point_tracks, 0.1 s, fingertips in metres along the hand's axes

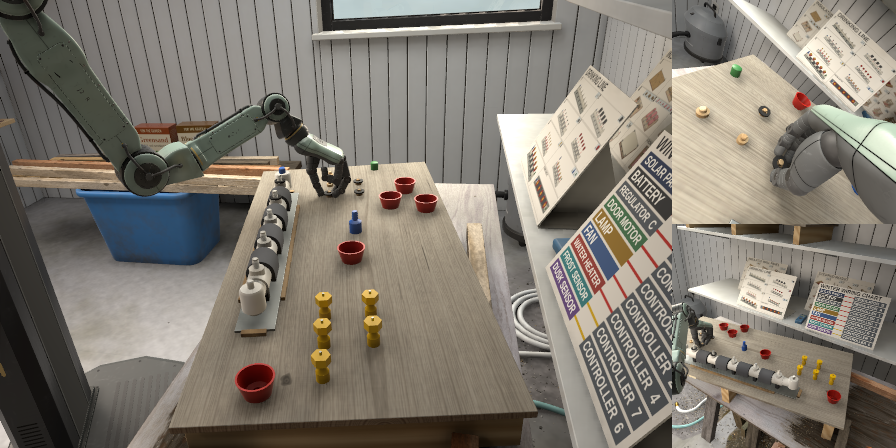R -18 -92 1375, 6 89 44, 100 -6 -3, 20, tips 19 33 149, 31 73 150, 8 72 150, -13 49 72. Base. Camera 1264, -7 -90 -44
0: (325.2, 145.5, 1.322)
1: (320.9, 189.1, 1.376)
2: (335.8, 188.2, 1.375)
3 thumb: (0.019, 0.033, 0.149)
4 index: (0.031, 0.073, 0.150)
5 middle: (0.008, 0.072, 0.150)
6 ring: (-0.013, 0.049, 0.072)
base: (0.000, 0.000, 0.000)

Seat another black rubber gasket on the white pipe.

0: (324.3, 139.6, 1.312)
1: (322.8, 183.5, 1.366)
2: (332.2, 183.0, 1.365)
3 thumb: (0.020, 0.040, 0.148)
4 index: (0.030, 0.069, 0.149)
5 middle: (0.008, 0.069, 0.149)
